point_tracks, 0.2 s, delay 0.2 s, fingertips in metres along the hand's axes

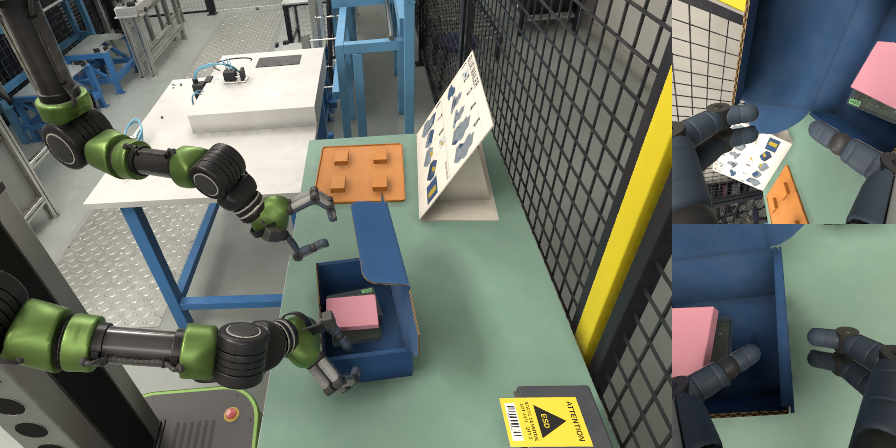R 30 242 843, 77 45 45, 8 64 -77, 41, tips 0 -30 130, 12 29 131, -12 28 131. L -7 11 906, 97 19 18, -25 87 43, 44, tips 0 31 130, 12 -30 131, -12 -31 131. Base. Camera 788, -10 -76 -64
0: (297.1, 337.7, 0.788)
1: (350.4, 346.3, 0.866)
2: (354.3, 376.3, 0.819)
3 thumb: (0.000, -0.030, 0.130)
4 index: (0.012, 0.029, 0.131)
5 middle: (-0.012, 0.028, 0.131)
10: (268.4, 217.0, 0.884)
11: (327.3, 243.5, 0.919)
12: (335.7, 214.0, 0.892)
13 thumb: (0.000, 0.031, 0.130)
14 index: (0.012, -0.030, 0.131)
15 middle: (-0.012, -0.031, 0.131)
base: (0.000, 0.000, 0.000)

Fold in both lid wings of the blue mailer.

0: (276.3, 323.9, 0.708)
1: (332.9, 327.3, 0.797)
2: (343.4, 358.1, 0.749)
3 thumb: (0.000, -0.031, 0.130)
4 index: (0.012, 0.030, 0.131)
5 middle: (-0.012, 0.030, 0.131)
10: (270.1, 178.3, 0.924)
11: (319.1, 218.5, 0.952)
12: (333.1, 189.4, 0.943)
13 thumb: (0.000, 0.031, 0.129)
